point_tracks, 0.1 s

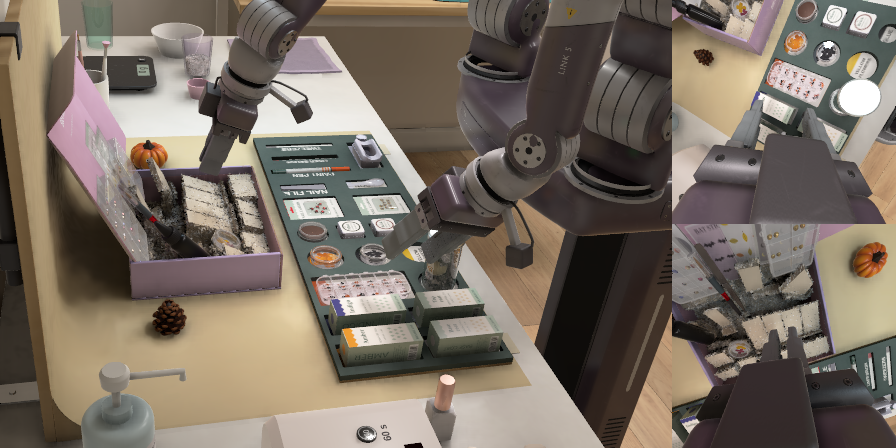R -180 -91 1179, -42 72 55, -12 -64 76, 14. L 97 30 1029, -57 52 64, 78 11 61, 58. Base. Camera 674, 9 -85 -52
0: (239.4, 92.1, 1.113)
1: (210.1, 166.7, 1.166)
2: (210.1, 153.1, 1.192)
10: (476.8, 194.9, 0.953)
11: (433.7, 249.3, 1.053)
12: (388.9, 243.8, 1.005)
base: (0.000, 0.000, 0.000)

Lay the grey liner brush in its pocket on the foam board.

0: (238.3, 123.2, 1.065)
1: (187.2, 187.0, 1.115)
2: (190.0, 171.4, 1.139)
10: (466.2, 188.5, 0.954)
11: (421.4, 256.6, 1.038)
12: (380.1, 246.0, 0.993)
